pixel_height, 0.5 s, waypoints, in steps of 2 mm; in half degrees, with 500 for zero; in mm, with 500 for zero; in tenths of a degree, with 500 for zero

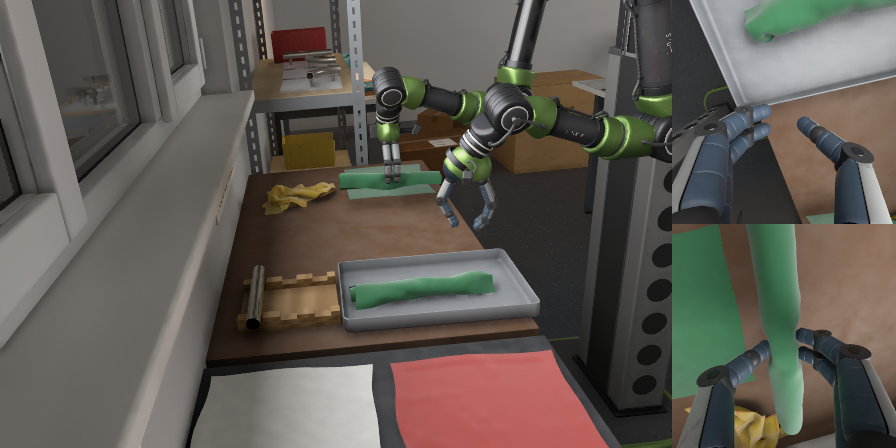R 107 491 1457, 1 99 -17, 6 -17 -98, 25, tips 0 -21 146, 12 21 147, -12 21 147. L 228 472 1088, 0 100 0, -96 0 28, 28, tips 0 23 145, 12 -22 147, -12 -22 147. Base. Camera 1370, -3 39 92, 100 7 0

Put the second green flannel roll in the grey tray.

R390174440500498500485t500517494i500487496m500486495 L465219449500501501501t500500500i500501500m500500500 B501521500
